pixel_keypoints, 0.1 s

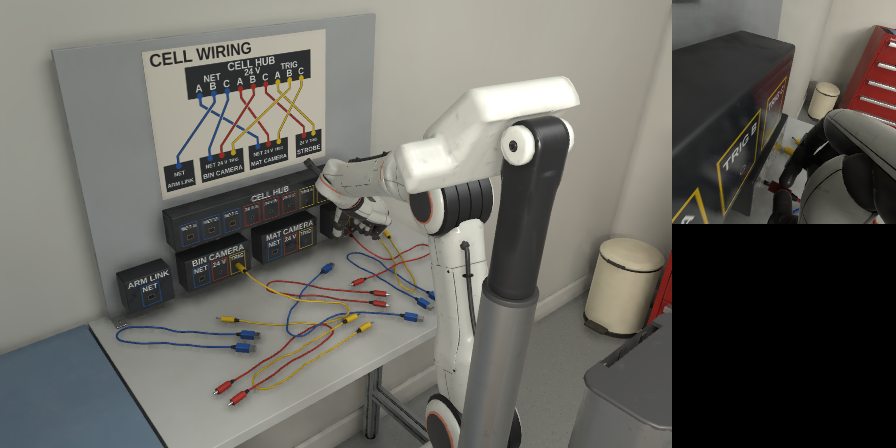R 32 28 1489, -26 66 70, 78 -29 56, 0, tips 25 52 155, 26 78 156, 9 65 88, -14 62 79, -31 60 71. Base. Camera 772, 1 -88 -47

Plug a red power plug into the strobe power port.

R524466501507516501513512501t502513493i503488494m500500501r500500500l501499501
